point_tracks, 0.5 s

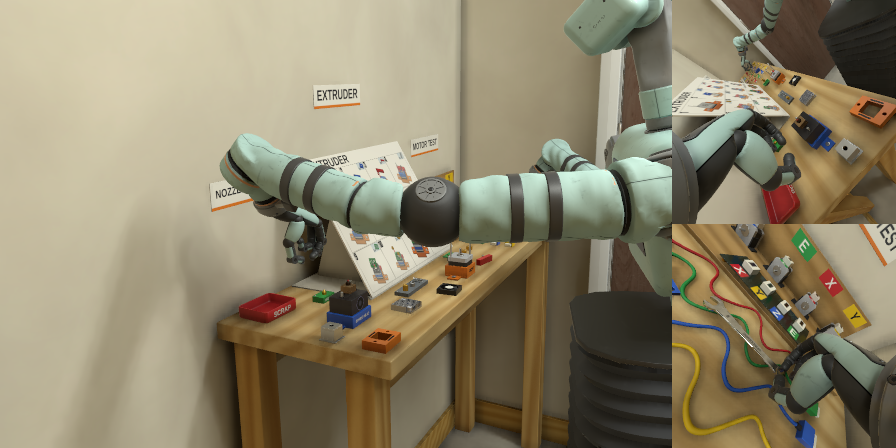R 541 -29 1797, 4 97 23, -86 -8 50, 0, tips 15 29 91, 15 49 92, 5 29 64. L -49 65 1007, 4 98 22, -62 19 -76, 7, tips 14 -25 90, 15 -53 92, 5 -37 63. Base. Camera 404, -4 -97 -22
0: (518.8, 172.9, 1.769)
1: (521.2, 213.3, 1.792)
2: (514.4, 212.8, 1.802)
3: (0.015, 0.029, 0.091)
4: (0.015, 0.049, 0.092)
5: (0.005, 0.029, 0.064)
10: (301.5, 190.7, 0.981)
11: (299.8, 264.1, 0.997)
12: (310.6, 260.1, 1.018)
13: (0.014, -0.025, 0.090)
14: (0.015, -0.053, 0.092)
15: (0.005, -0.037, 0.063)
base: (0.000, 0.000, 0.000)

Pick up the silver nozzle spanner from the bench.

0: (519.1, 162.5, 1.763)
1: (521.5, 203.2, 1.786)
2: (514.6, 202.8, 1.796)
3: (0.019, 0.055, 0.070)
4: (0.022, 0.025, 0.070)
10: (301.4, 190.8, 0.981)
11: (299.7, 264.2, 0.997)
12: (310.5, 260.2, 1.018)
13: (0.014, -0.025, 0.091)
14: (0.015, -0.054, 0.092)
